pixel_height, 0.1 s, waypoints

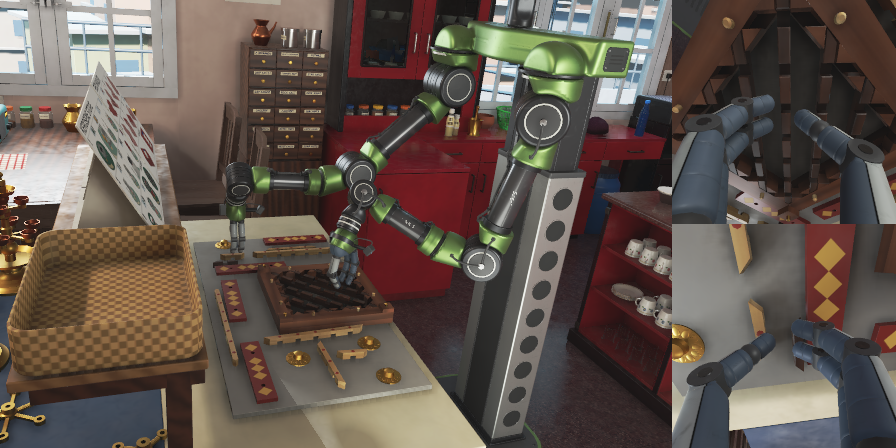R -245 740 1597, 3 100 -7, 31 -8 -95, 15, tips 0 -17 145, 12 15 146, -12 15 146. L 69 720 1383, 2 100 5, -57 5 -82, 18, tips 0 18 145, 12 -17 147, -12 -17 146. Base. Camera 808, 3 37 93, 100 -8 0

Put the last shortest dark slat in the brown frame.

R232251059499500500499t500500500i500499500m500500500 L342282093499506501501t500500500i500500500m500499500 B501500500
